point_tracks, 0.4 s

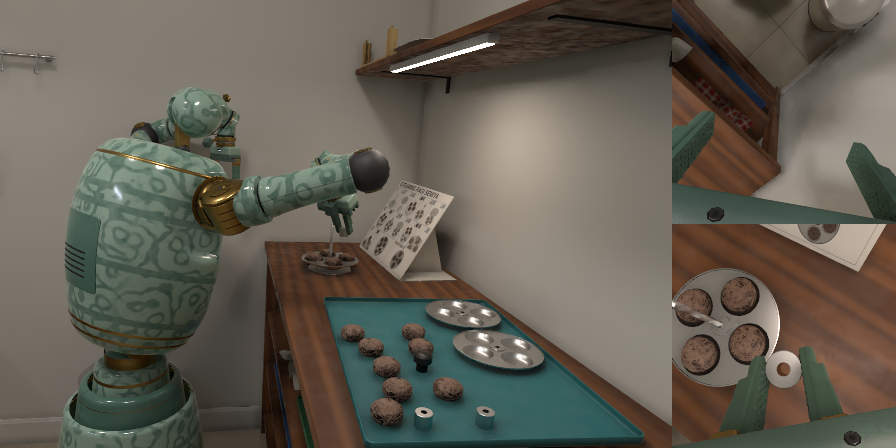R 24 14 1433, 22 79 57, 83 15 -53, 26. L -375 -141 1665, -7 98 19, -72 -18 67, 110. Base. Camera 450, 6 -98 -19
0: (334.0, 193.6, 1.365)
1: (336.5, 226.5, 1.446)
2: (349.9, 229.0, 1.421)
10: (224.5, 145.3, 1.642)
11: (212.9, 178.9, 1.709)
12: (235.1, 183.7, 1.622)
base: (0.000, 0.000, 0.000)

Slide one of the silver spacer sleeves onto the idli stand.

0: (321.8, 182.2, 1.442)
1: (325.5, 214.0, 1.522)
2: (336.5, 216.0, 1.501)
10: (224.4, 145.3, 1.642)
11: (212.9, 178.9, 1.709)
12: (235.1, 183.7, 1.622)
